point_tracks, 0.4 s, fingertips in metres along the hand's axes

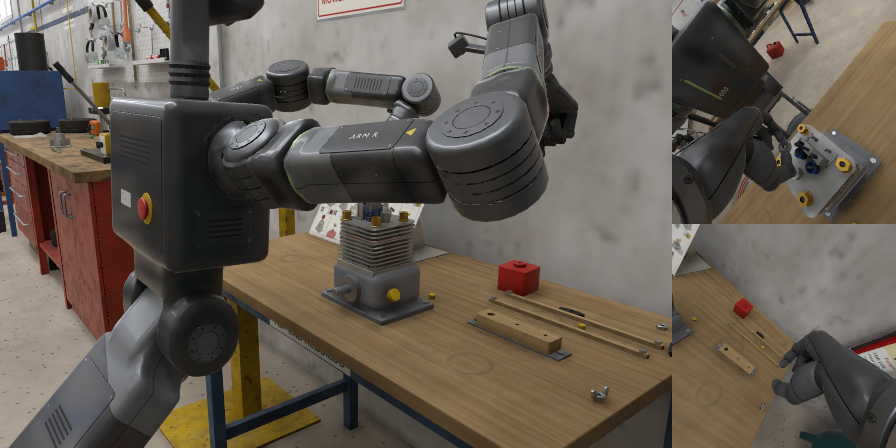R 302 -99 872, 0 97 24, 70 -17 69, 11, tips 15 28 124, 15 65 126, 7 43 74, -10 40 66, -22 39 60. L 72 -68 1179, 1 97 24, 95 -8 29, 7, tips 18 -31 107, 18 -62 108, 6 -44 64, -10 -42 58, -22 -42 52. Base. Camera 1233, -1 -97 -24
0: (536.9, 78.8, 0.843)
1: (525.8, 160.0, 0.861)
2: (535.1, 158.0, 0.882)
3 thumb: (0.015, 0.028, 0.124)
4 index: (0.015, 0.065, 0.126)
5 middle: (0.007, 0.043, 0.074)
6 ring: (-0.010, 0.040, 0.066)
7 little: (-0.022, 0.039, 0.060)
10: (369.6, 132.4, 1.151)
11: (375.3, 190.0, 1.183)
12: (363.2, 190.8, 1.175)
13 thumb: (0.018, -0.031, 0.107)
14 index: (0.018, -0.062, 0.108)
15 middle: (0.006, -0.044, 0.064)
16 ring: (-0.010, -0.042, 0.058)
17 little: (-0.022, -0.042, 0.052)
base: (0.000, 0.000, 0.000)

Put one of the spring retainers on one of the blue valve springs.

0: (536.6, 78.6, 0.843)
1: (525.5, 159.8, 0.862)
2: (534.9, 157.9, 0.883)
4 index: (0.014, 0.065, 0.126)
7 little: (-0.021, 0.039, 0.059)
10: (369.8, 143.3, 1.155)
11: (374.5, 200.5, 1.186)
12: (364.1, 201.2, 1.180)
13 thumb: (0.018, -0.032, 0.106)
14 index: (0.018, -0.057, 0.106)
16 ring: (-0.011, -0.042, 0.058)
17 little: (-0.021, -0.042, 0.052)
